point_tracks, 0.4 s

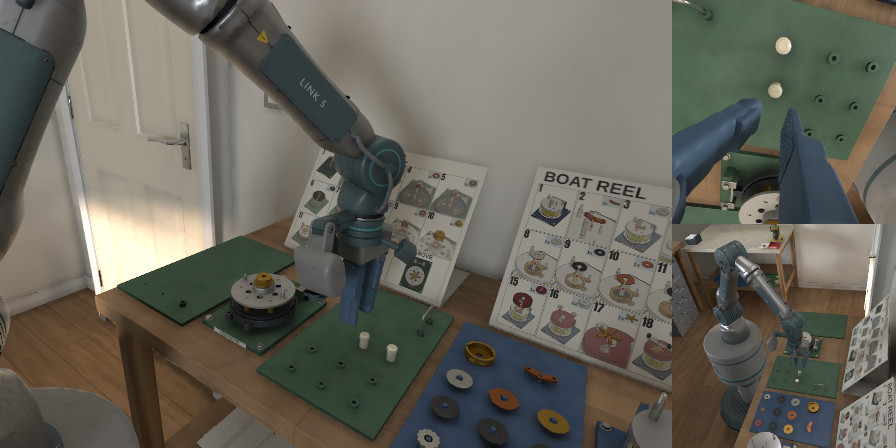R 23 144 624, -9 93 36, -62 23 -75, 24. Base. Camera 431, 7 -93 -37
0: (357.7, 245.0, 0.581)
1: (357.4, 307.7, 0.641)
2: (341.0, 318.9, 0.607)
base: (0.000, 0.000, 0.000)

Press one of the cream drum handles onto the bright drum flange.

0: (370.5, 258.1, 0.576)
1: (369.2, 319.0, 0.638)
2: (355.5, 332.4, 0.603)
